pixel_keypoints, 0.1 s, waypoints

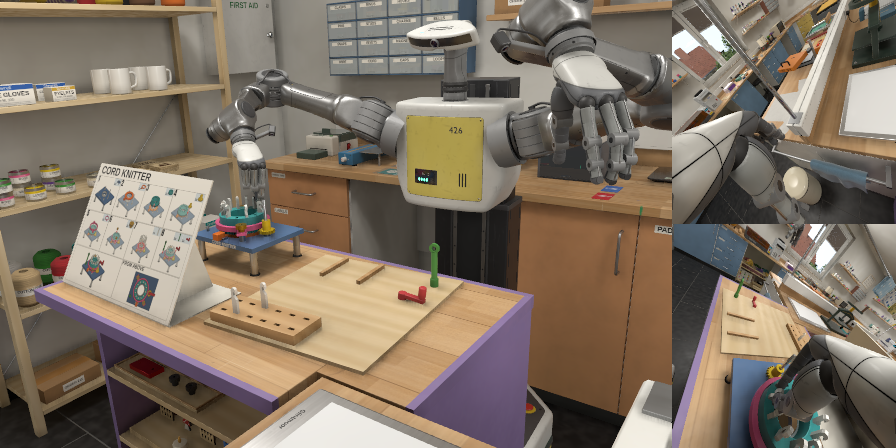R -197 -67 1464, 7 97 22, 29 19 -94, 1, tips 16 38 133, 18 62 135, 7 48 68, -11 46 61. L 323 -81 769, 5 95 30, -14 -29 95, 104, tips 9 10 133, 25 -112 135, 7 -113 135, -11 -113 131. Base. Camera 1362, -5 -95 -30

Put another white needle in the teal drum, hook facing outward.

R417379496421449498422452493t499498500i500501500m500500500r500500500 L745271500 B500500500
